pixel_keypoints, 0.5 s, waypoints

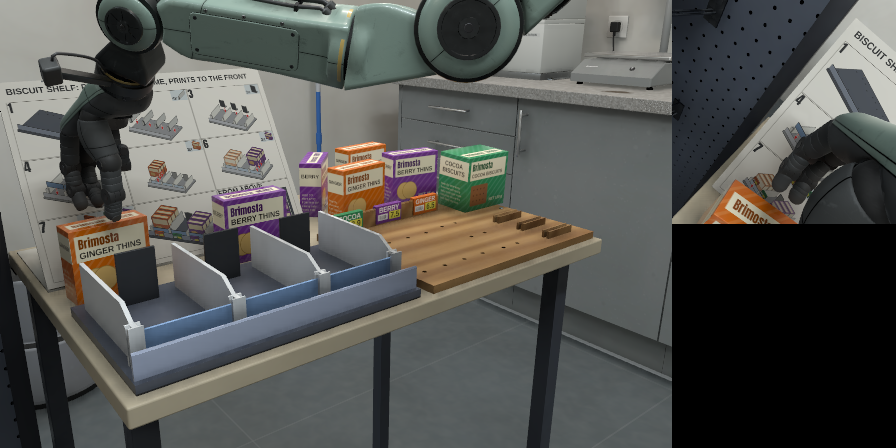R -303 -30 827, 1 95 31, -67 -22 71, 53, tips 19 20 149, 31 92 150, 8 92 150, -14 48 80. Base. Camera 1151, -1 -95 -31

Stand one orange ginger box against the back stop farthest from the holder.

R257365517278508524259494509t500510500i500491500m500492500r500500499 B500500500
